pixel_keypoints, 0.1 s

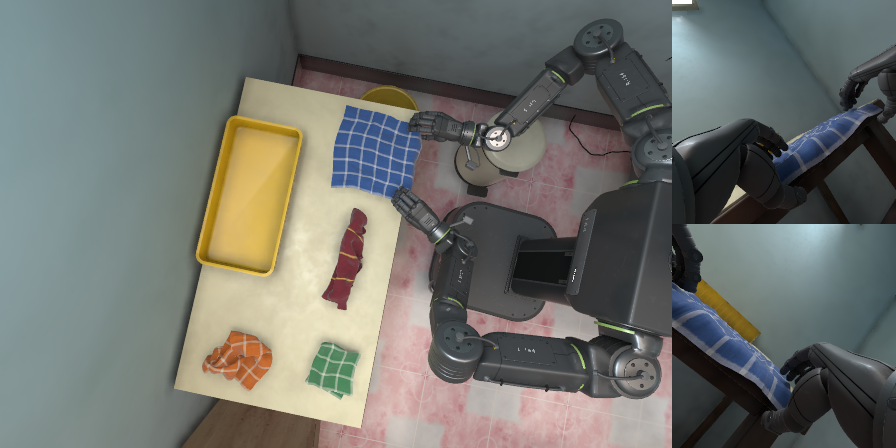R 222 -251 1020, -71 -11 70, -67 -21 -71, 49, tips 12 8 104, 17 71 105, 3 70 105, -10 71 102, -23 73 92. L 191 -75 1006, -45 -55 70, 57 43 70, 49, tips 13 -8 104, 18 -70 105, 4 -70 105, -11 -71 102, -23 -73 92. Base. Camera 995, 0 -8 -100

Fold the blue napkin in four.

R617358500584370503570353497t500500501i500500500m500500500r500500500l500500500 L593492500571466503559445497t500500500i500500500m500500500r500500500 B500500500
